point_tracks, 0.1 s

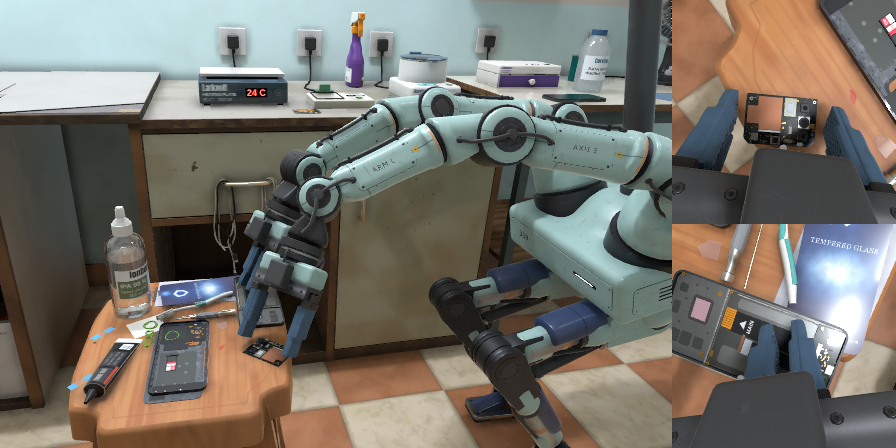R -153 105 930, -42 91 2, -69 -33 65, 13. L -101 172 773, -34 93 -12, -84 -25 48, 75. Camera 984, 4 -92 -40
0: (277.8, 221.0, 0.928)
1: (255.4, 285.1, 0.919)
2: (244.7, 277.7, 0.941)
10: (295.5, 261.9, 0.787)
11: (243.8, 326.5, 0.796)
12: (293.0, 348.8, 0.750)

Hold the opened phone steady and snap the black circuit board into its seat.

0: (277.9, 223.5, 0.929)
1: (255.8, 287.5, 0.921)
2: (245.0, 280.0, 0.942)
10: (292.8, 264.8, 0.794)
11: (242.8, 331.2, 0.797)
12: (294.7, 350.9, 0.757)
